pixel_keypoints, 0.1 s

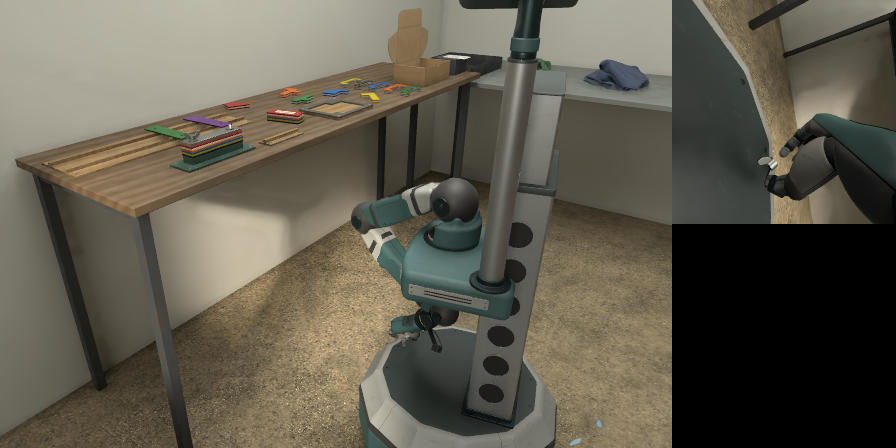R 212 353 1619, 12 54 83, -97 -13 22, 19, tips 15 23 124, 15 71 125, 6 43 74. Base. Camera 1325, -1 -89 -45

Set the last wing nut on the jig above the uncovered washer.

R566648500570670502561667500t500504500i500496500m500500500 B500500500
